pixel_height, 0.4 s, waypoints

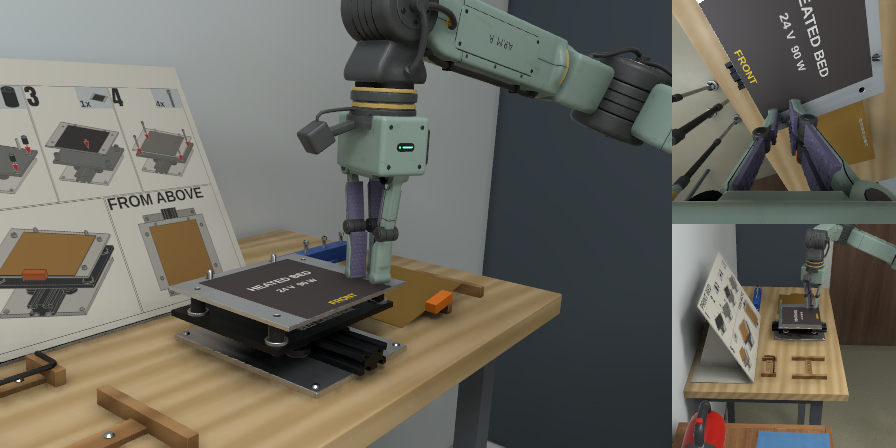R 46 177 639, 0 100 0, -48 0 88, 13. Base. Camera 259, 1 21 98, 100 -5 0

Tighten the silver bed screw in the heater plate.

R374264080500468500501 B500501500
